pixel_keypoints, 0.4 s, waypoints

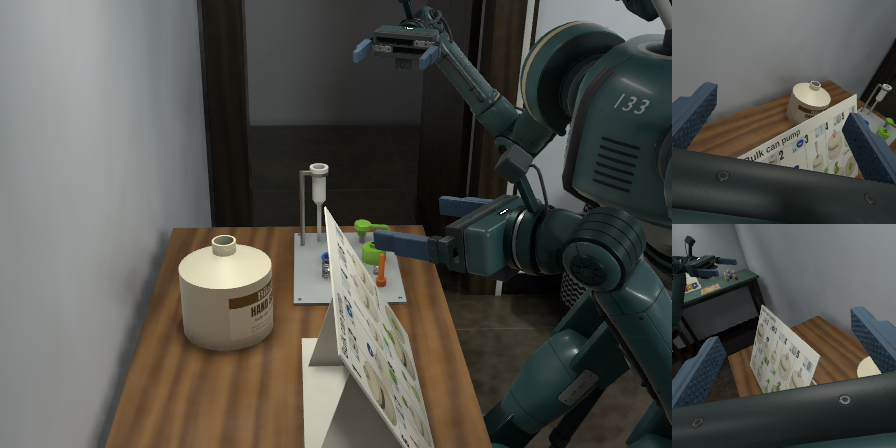R 95 -289 1403, -36 47 -80, -93 -16 33, 110. L 91 -2 876, -74 -12 66, 66 -31 69, 110. Base. Camera 821, 1 -90 -44

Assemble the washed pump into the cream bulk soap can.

R573224500 L679517500 B524548516
